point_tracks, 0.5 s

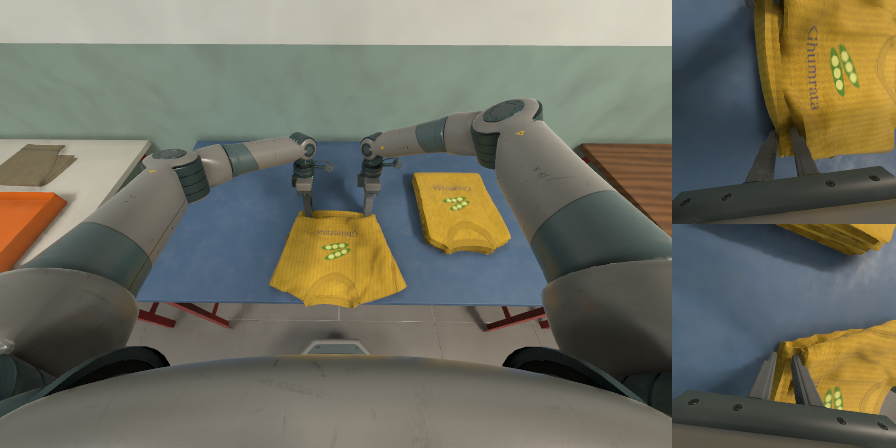R 117 -43 853, 0 75 66, 0 66 -75, 27. L -102 -42 852, 1 75 66, 0 66 -75, 25. Base. Head 0 56. Camera 716, 0 -55 -83
0: (369.1, 184.7, 0.773)
1: (365.2, 208.0, 0.870)
2: (366.5, 215.8, 0.835)
10: (305.2, 184.7, 0.773)
11: (307.7, 215.6, 0.835)
12: (308.7, 208.2, 0.869)
base: (0.000, 0.000, 0.000)
head: (0.001, 0.978)

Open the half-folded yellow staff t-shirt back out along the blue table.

0: (370.2, 178.2, 0.747)
1: (366.0, 201.8, 0.848)
2: (367.4, 210.0, 0.814)
10: (303.9, 177.9, 0.747)
11: (306.7, 209.7, 0.814)
12: (307.7, 201.6, 0.848)
head: (0.003, 0.978)
